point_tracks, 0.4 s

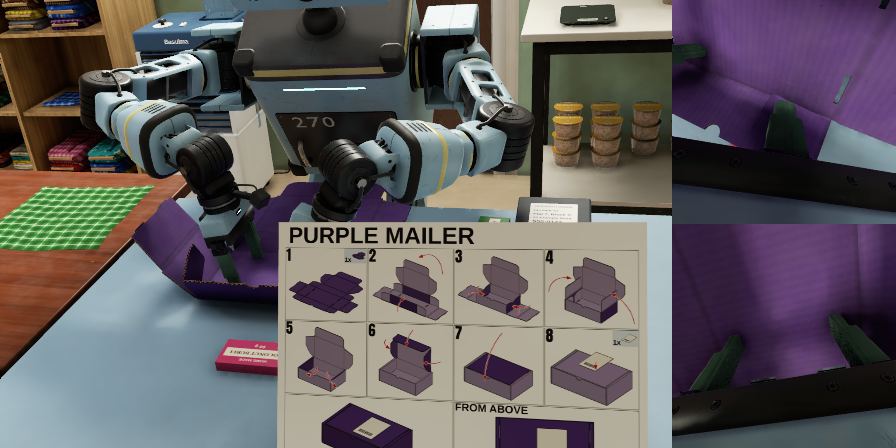R -156 75 1344, 28 87 41, -26 48 -84, 95. L -44 96 1234, -30 85 43, 92 38 -12, 0. Base. Camera 695, -10 -88 -47
0: (222.1, 205.7, 1.295)
1: (256.7, 249.8, 1.392)
2: (233.3, 284.4, 1.296)
10: (329.2, 219.0, 1.183)
11: (312.9, 285.9, 1.233)
12: (301.5, 281.1, 1.235)
base: (0.000, 0.000, 0.000)

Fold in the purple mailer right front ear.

0: (223.8, 213.6, 1.302)
1: (258.1, 256.3, 1.400)
2: (235.0, 291.9, 1.303)
10: (361.7, 185.8, 1.205)
11: (345.7, 249.1, 1.267)
12: (334.4, 244.6, 1.268)
